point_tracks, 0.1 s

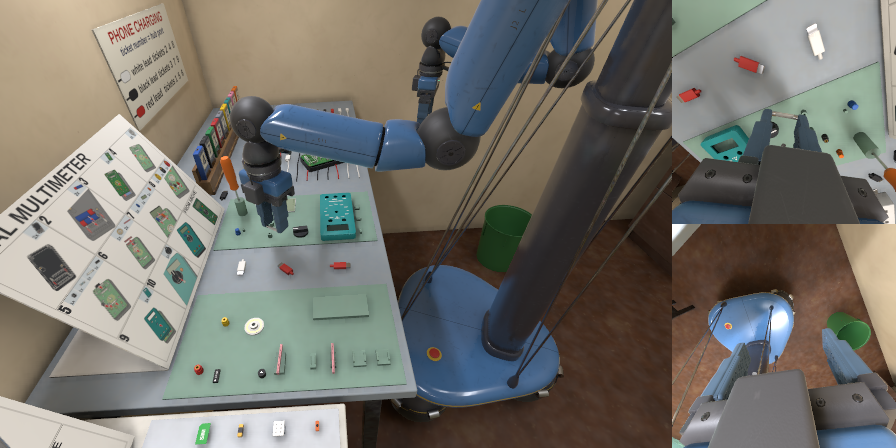R 272 -330 1000, 4 76 65, 36 -62 70, 94. L -130 -4 692, 4 76 65, -85 -32 43, 31. Base. Camera 509, -4 -76 -65
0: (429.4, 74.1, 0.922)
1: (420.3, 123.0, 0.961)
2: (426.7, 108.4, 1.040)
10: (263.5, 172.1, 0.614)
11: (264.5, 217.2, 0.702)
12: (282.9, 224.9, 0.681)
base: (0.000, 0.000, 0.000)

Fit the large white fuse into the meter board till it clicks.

0: (429.3, 74.1, 0.922)
1: (420.3, 123.0, 0.961)
2: (426.6, 108.4, 1.040)
10: (279.3, 156.1, 0.659)
11: (280.7, 200.3, 0.747)
12: (294.0, 206.5, 0.728)
